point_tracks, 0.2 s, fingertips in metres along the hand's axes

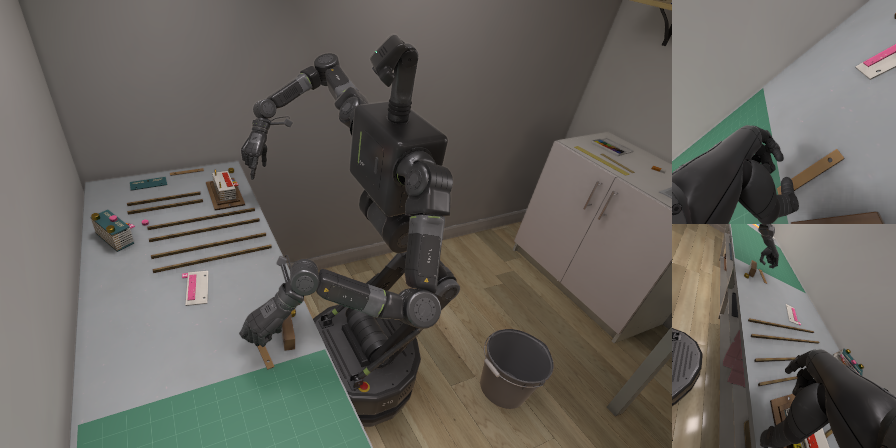R -290 -203 1630, -6 80 60, -30 56 -77, 59, tips 15 -4 124, 15 97 125, 6 43 74, -10 40 66, -22 39 59. L -191 297 1133, -8 80 60, 89 -22 41, 13, tips 17 -27 107, 17 -67 108, 6 -43 74, -10 -40 66, -21 -39 60. Base. Camera 1811, 6 -79 -61
0: (256.0, 139.6, 1.558)
1: (262.1, 164.0, 1.661)
2: (252.9, 173.9, 1.600)
3 thumb: (0.015, -0.004, 0.124)
4 index: (0.015, 0.097, 0.125)
5 middle: (0.006, 0.043, 0.074)
6 ring: (-0.010, 0.040, 0.066)
7 little: (-0.022, 0.039, 0.059)
10: (260.7, 305.7, 1.061)
11: (267.8, 335.1, 1.140)
12: (255.6, 339.3, 1.127)
13 thumb: (0.017, -0.027, 0.107)
14 index: (0.017, -0.067, 0.108)
15 middle: (0.006, -0.043, 0.074)
16 ring: (-0.010, -0.040, 0.066)
17 little: (-0.021, -0.039, 0.060)
base: (0.000, 0.000, 0.000)

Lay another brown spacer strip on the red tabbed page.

6 ring: (-0.010, 0.040, 0.065)
7 little: (-0.021, 0.039, 0.059)
10: (257.4, 299.3, 1.084)
11: (264.7, 328.9, 1.162)
12: (252.7, 333.0, 1.148)
16 ring: (-0.010, -0.040, 0.065)
17 little: (-0.021, -0.039, 0.059)
